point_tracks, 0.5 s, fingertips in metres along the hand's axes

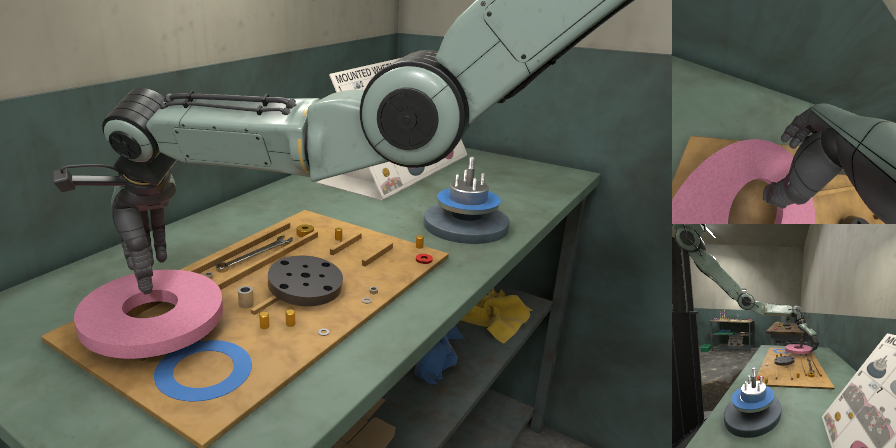R -292 68 883, 4 95 32, -40 -28 88, 77, tips 19 8 149, 27 105 150, 5 104 150, -16 105 145. Base. Camera 493, 0 -91 -41
0: (128.3, 191.1, 0.845)
1: (143.9, 280.0, 0.840)
2: (137.0, 257.6, 0.926)
3 thumb: (0.019, 0.008, 0.149)
4 index: (0.027, 0.105, 0.150)
5 middle: (0.005, 0.104, 0.150)
6 ring: (-0.016, 0.105, 0.145)
base: (0.000, 0.000, 0.000)

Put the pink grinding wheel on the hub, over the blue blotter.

0: (131.1, 204.8, 0.853)
1: (147.1, 292.9, 0.849)
2: (139.4, 269.7, 0.934)
